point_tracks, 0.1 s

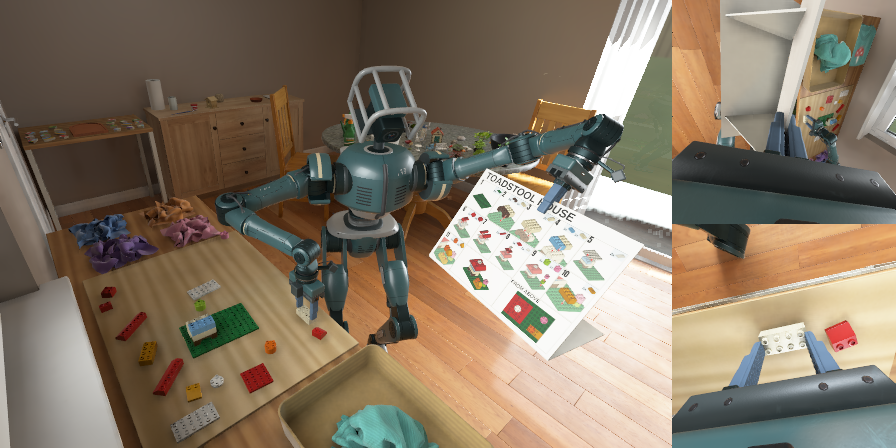R -89 258 1120, -4 86 50, 66 40 -64, 57. L 503 -37 892, -48 84 25, -77 -27 -58, 3. Base. Camera 828, 3 -86 -50
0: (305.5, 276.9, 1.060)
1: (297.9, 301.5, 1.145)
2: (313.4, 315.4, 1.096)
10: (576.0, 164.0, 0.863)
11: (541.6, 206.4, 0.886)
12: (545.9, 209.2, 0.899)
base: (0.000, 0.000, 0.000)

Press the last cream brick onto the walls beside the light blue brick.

0: (305.5, 274.1, 1.055)
1: (298.9, 300.0, 1.136)
2: (312.2, 311.9, 1.094)
10: (576.1, 163.7, 0.863)
11: (541.9, 206.1, 0.886)
12: (545.6, 208.7, 0.898)
